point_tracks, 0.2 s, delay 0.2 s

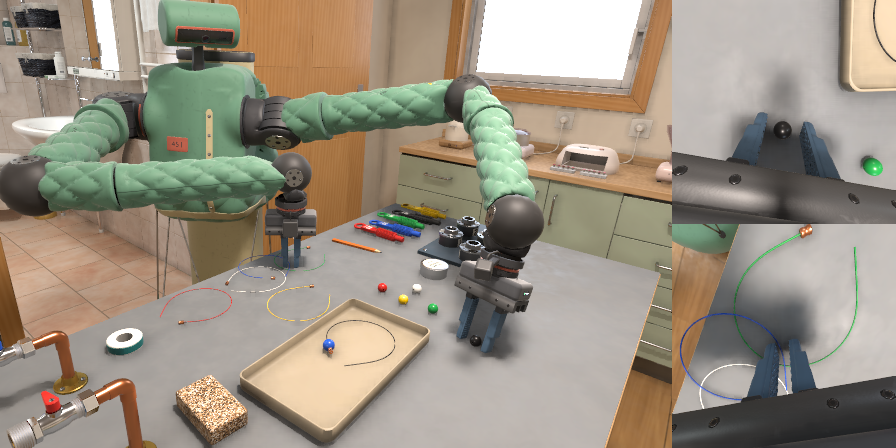R -103 86 1025, -4 93 35, 100 1 7, 14. L 238 194 762, -25 95 18, -62 -30 73, 39. Camera 459, 4 -93 -35
0: (290.1, 211.1, 0.983)
1: (282.7, 260.4, 1.024)
2: (297.4, 260.5, 1.026)
10: (496.2, 271.3, 0.740)
11: (460.1, 328.9, 0.783)
12: (489.2, 345.5, 0.740)

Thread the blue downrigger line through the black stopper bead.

0: (290.3, 211.0, 0.983)
1: (285.9, 260.3, 1.024)
2: (294.6, 260.4, 1.026)
10: (496.5, 271.8, 0.740)
11: (469.6, 334.6, 0.768)
12: (479.5, 340.3, 0.754)
